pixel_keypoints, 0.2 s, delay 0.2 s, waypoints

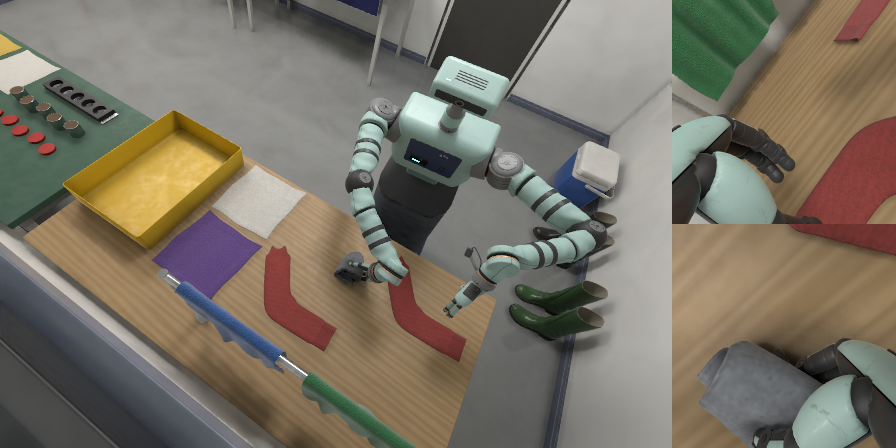R 55 151 1078, -81 -25 54, 26 67 69, 22, tips 12 23 104, 18 57 105, 3 57 105. L 348 241 930, -10 52 85, 67 -60 44, 40, tips 13 -13 104, 18 -66 106, 3 -66 106. Base. Camera 1832, 10 -52 -85

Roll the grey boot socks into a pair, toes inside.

R545578491513557500518571503t500495500i500504500m500504500 L633598500619607500609629500t500501500i500501500m500500500 B500500500
